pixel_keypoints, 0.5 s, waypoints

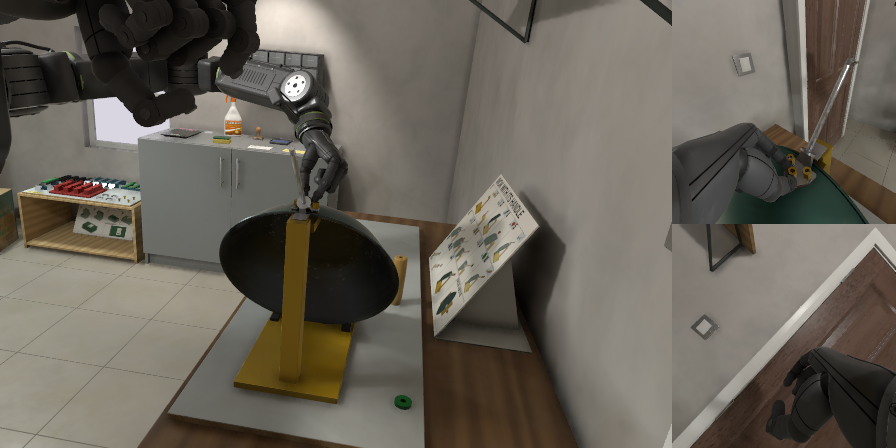R -63 -66 258, 57 80 18, 81 -51 -30, 11, tips 14 23 91, 14 56 92, 5 36 62, -8 34 55, -17 33 50. L -41 -43 790, -35 92 -15, -84 -24 49, 1, tips 11 -29 104, 14 -48 106, 5 -38 53, -8 -34 48, -18 -34 44. Base. Camera 538, 8 -94 -33

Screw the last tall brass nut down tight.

R224081498353339501404280496t500500500i501499500m500500500r500500500l500500499 L482354510464457495480460506t500503500i500498499m500500500r500500500l500500500 B500500500
